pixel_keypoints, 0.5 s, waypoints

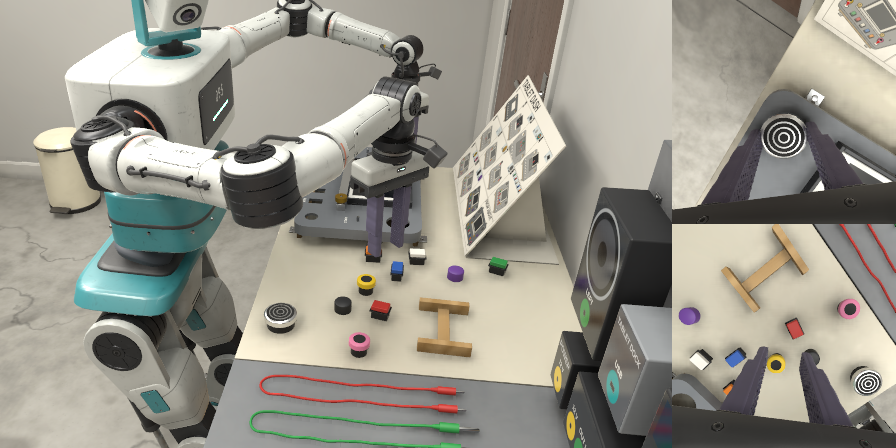R 86 33 1057, -1 85 52, -80 30 -51, 40. L 167 -189 1576, -1 85 53, 56 44 -70, 55. Base. Camera 720, 2 -85 -52

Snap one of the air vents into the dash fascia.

R554435501562519501536534501 L567323500571396502555382497 B500500500
